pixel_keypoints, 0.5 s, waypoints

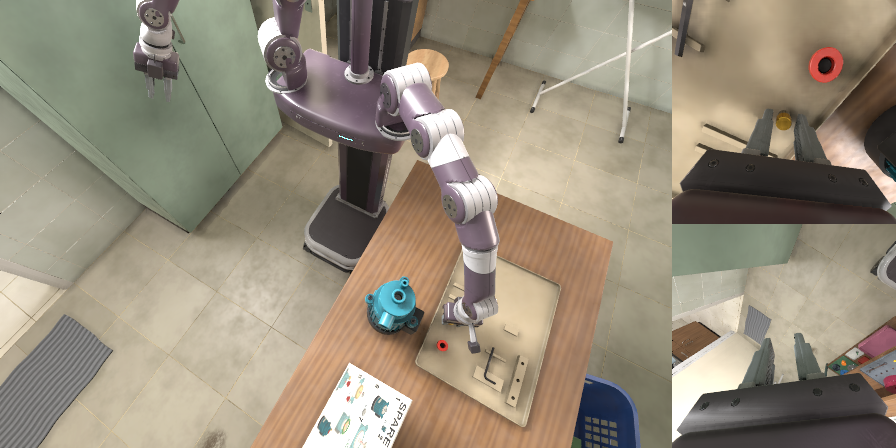R -495 -367 852, -38 52 76, 91 8 40, 30. L 355 297 932, 4 46 89, -99 -12 10, 32. Base. Camera 1004, -3 -45 -89

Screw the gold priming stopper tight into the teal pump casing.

R321244500 L628630490611642489618642493 B499500500
